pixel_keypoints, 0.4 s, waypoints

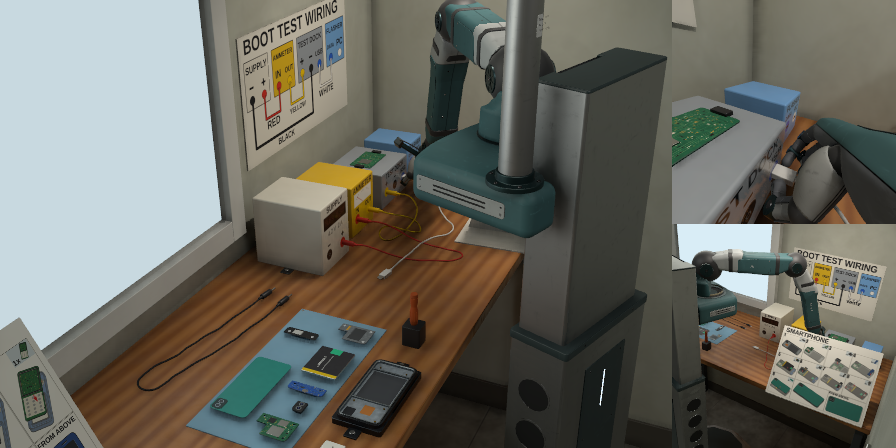R 183 -116 2240, -46 62 64, 41 -49 77, 11, tips 17 28 107, 18 63 109, 6 45 62. Base. Camera 1755, -4 -89 -45

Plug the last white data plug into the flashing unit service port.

R594384499567435497573425500t500499499i499504498m500499510 B500500499
